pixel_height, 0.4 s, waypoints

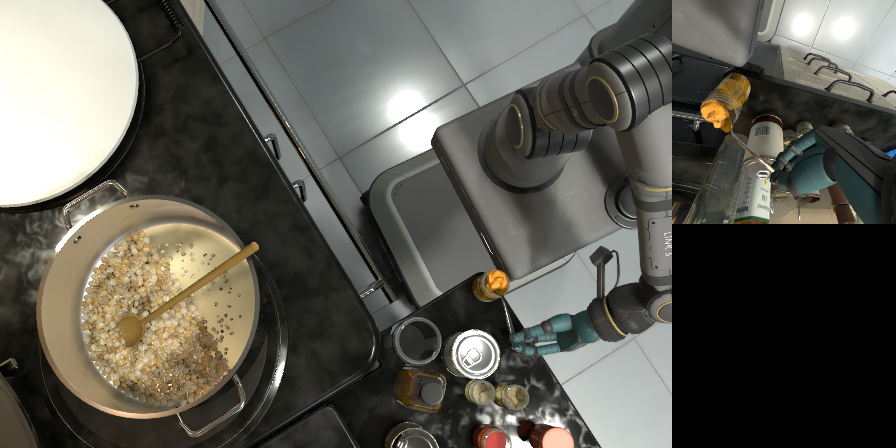R 269 1075 29, -99 9 -12, 14 89 -43, 0, tips 12 35 104, 18 44 104, 3 44 105. Camera 1209, 0 98 18, 100 0 0

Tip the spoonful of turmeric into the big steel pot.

R519345130531497505500t502519492i498489495m500493496
